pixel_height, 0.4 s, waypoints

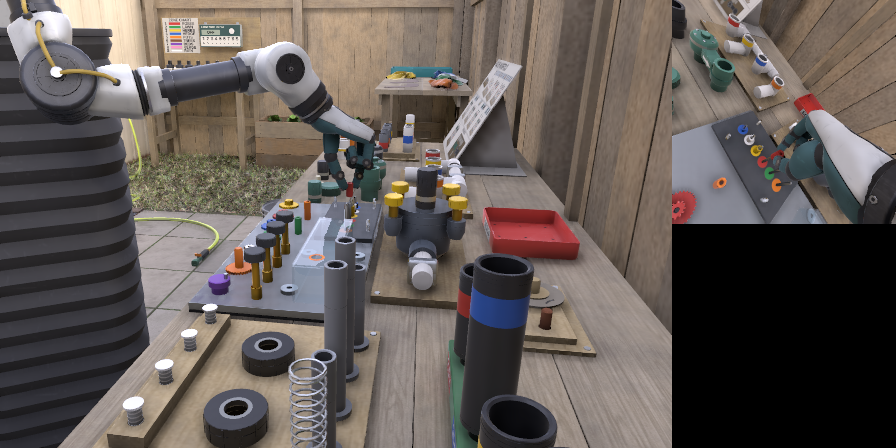R 25 233 888, 6 100 2, 94 -6 34, 1, tips 15 35 124, 16 57 126, 6 44 69, -10 41 61, -22 40 55. Base. Camera 326, 0 33 94, 100 0 0

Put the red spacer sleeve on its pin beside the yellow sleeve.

R349185085500499501499t501506498i501494498m500500500r500500500l500499501 B500500500
